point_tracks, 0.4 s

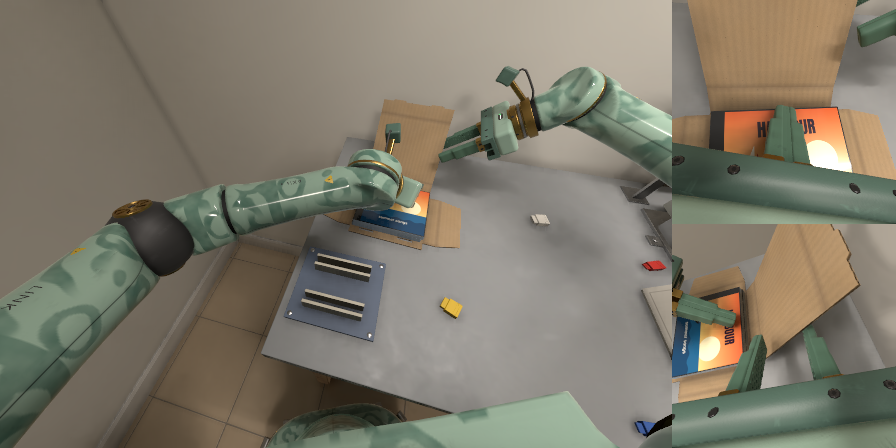R 239 -161 543, -72 19 66, 33 -75 57, 40. L 136 -83 548, 41 -11 90, 84 43 -33, 0. Base. Head -9 53. Camera 428, 0 -60 -80
0: (511.9, 123.2, 0.463)
1: (444.6, 156.7, 0.526)
2: (446.7, 140.4, 0.560)
10: (384.4, 183.0, 0.439)
11: (401.6, 186.8, 0.545)
12: (393.2, 183.3, 0.551)
base: (0.000, 0.000, 0.000)
head: (-0.150, 0.932)

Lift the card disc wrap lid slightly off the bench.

0: (512.9, 122.2, 0.457)
1: (444.8, 156.6, 0.519)
2: (446.6, 140.1, 0.553)
10: (383.3, 186.5, 0.450)
11: (399.7, 191.1, 0.557)
12: (391.2, 187.5, 0.563)
